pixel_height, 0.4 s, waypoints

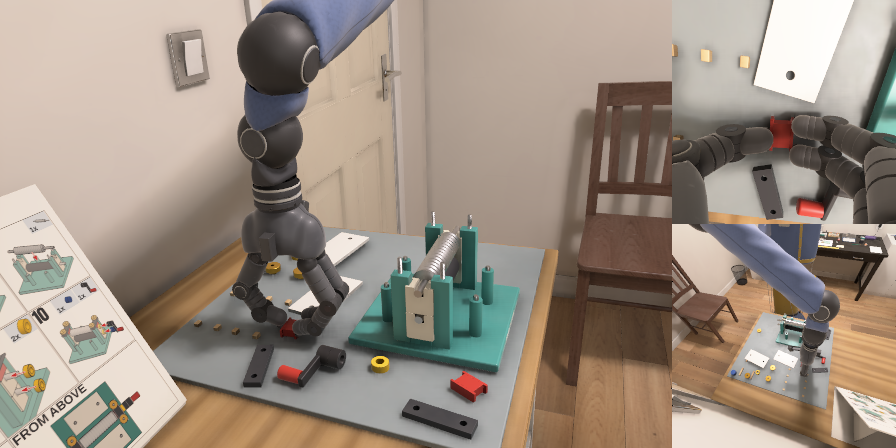R -92 409 636, -1 100 0, 94 1 -33, 15, tips 0 -22 159, 15 16 160, -15 16 160. Camera 429, -3 38 92, 100 8 0

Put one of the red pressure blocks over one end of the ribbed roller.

R298284083500481500485t500506497i500495498m500496498
